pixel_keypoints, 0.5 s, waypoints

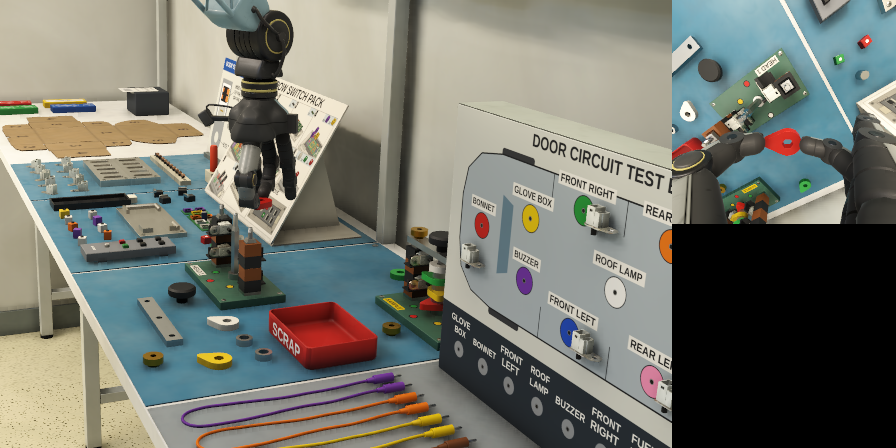R -130 -39 1628, -3 96 28, 22 -27 94, 41, tips 0 -35 159, 30 102 174, 0 29 160, -30 95 177. Base. Camera 564, 4 -96 -28

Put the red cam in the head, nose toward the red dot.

R401357471387467481412463461t500515493i500506496m500478489r500500500 B500500500
